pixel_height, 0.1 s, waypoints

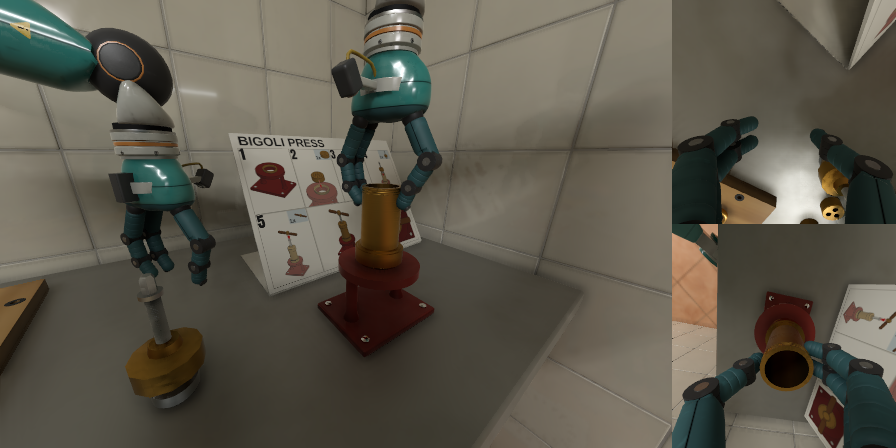R 60 49 284, 1 100 2, -76 -1 66, 41, tips 0 -28 145, 12 29 146, -12 31 146. L -219 151 278, 0 100 1, 95 1 -32, 57, tips 0 38 146, 12 -36 147, -12 -36 147. Base. Head 0 17. Camera 227, 0 30 96, 100 0 0

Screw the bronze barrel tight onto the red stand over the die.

R381194178500580500486t500531487i500475492m500475493 L176267077501500501501t500500500i500499500m500499500 B500500500 E500500
